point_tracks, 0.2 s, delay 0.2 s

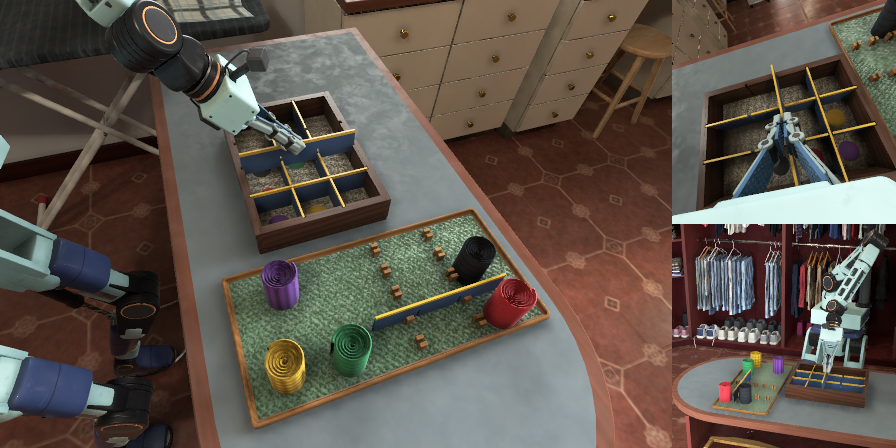R -78 -146 695, 57 30 77, 34 76 -55, 2. Base. Camera 567, 3 -60 -80
0: (241.2, 105.7, 0.603)
1: (290.0, 137.4, 0.701)
2: (293.4, 145.2, 0.689)
base: (0.000, 0.000, 0.000)

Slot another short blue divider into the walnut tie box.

0: (242.1, 110.6, 0.611)
1: (290.4, 141.6, 0.708)
2: (293.6, 148.8, 0.697)
